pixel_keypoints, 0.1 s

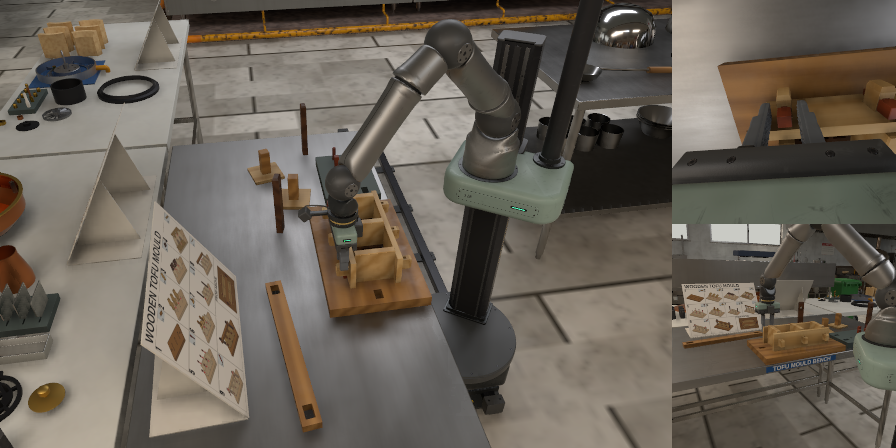R 16 87 1318, 1 79 61, -16 -60 78, 30. Base. Camera 969, -1 -79 -61

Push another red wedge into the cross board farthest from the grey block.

R506487495507558495504537495 B500500500
